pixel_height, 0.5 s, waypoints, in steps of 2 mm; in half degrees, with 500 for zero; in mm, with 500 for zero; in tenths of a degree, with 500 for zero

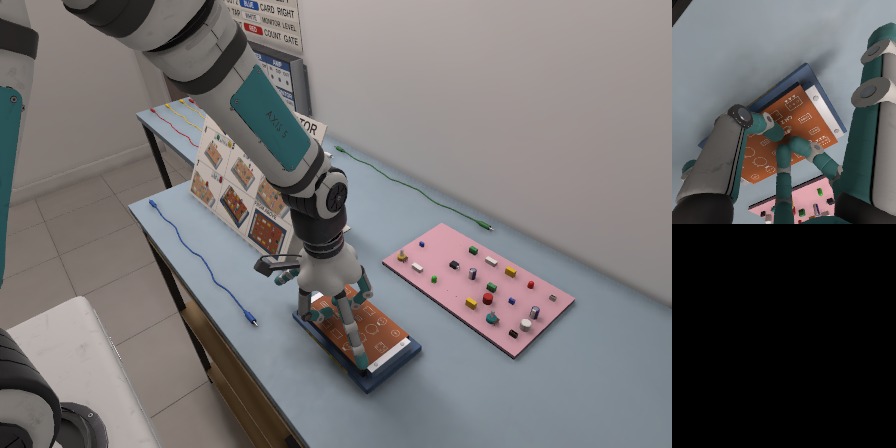R -41 559 486, 4 100 4, 78 -5 62, 12, tips 0 -14 133, 113 -37 129, 9 11 133, -8 11 133, -112 -37 130. Base. Camera 1403, -4 61 79, 100 7 0

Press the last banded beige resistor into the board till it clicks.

R334309422500500500488t500509500i501500499m494492501r505493501l499500499 B500500500
